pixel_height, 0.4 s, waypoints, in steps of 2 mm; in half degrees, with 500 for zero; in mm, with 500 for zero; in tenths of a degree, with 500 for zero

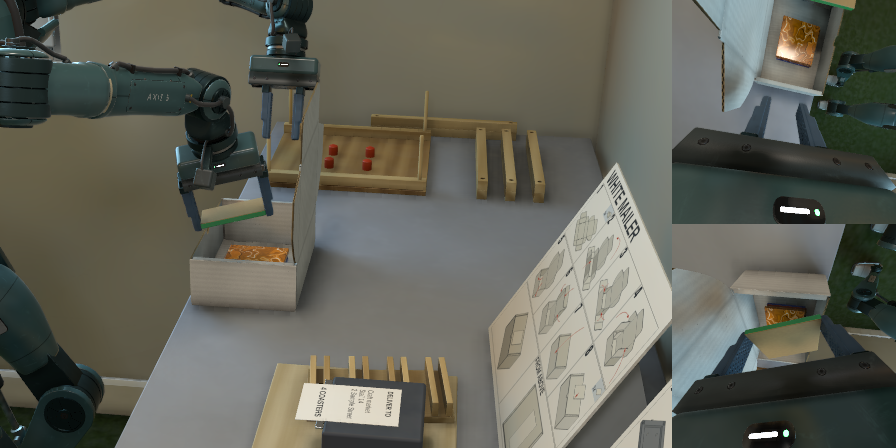R -136 631 1484, 15 94 30, -97 20 -12, 94. L -78 593 1738, -5 91 -41, -99 0 10, 36. Base. Camera 1575, 1 40 92, 100 -2 0

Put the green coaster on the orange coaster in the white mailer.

R247228448521521519497 L280131491 B500500500
